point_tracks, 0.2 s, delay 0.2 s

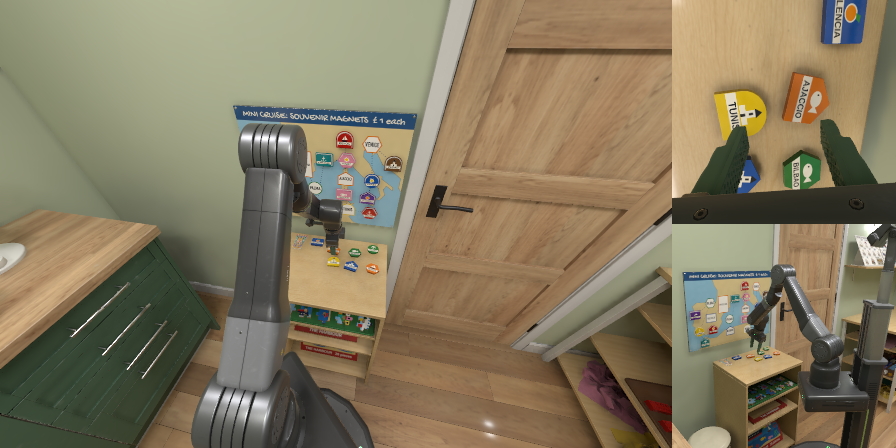R -8 89 931, 3 59 80, 8 -80 59, 56. Base. Head -40 40. Camera 742, 0 -77 -64
0: (331.9, 227.9, 0.834)
1: (332.2, 252.5, 0.908)
2: (333.7, 236.8, 0.953)
base: (0.000, 0.000, 0.000)
head: (-0.699, 0.694)

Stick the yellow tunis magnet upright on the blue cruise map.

0: (332.5, 233.6, 0.855)
1: (331.7, 261.9, 0.904)
2: (333.6, 248.2, 0.961)
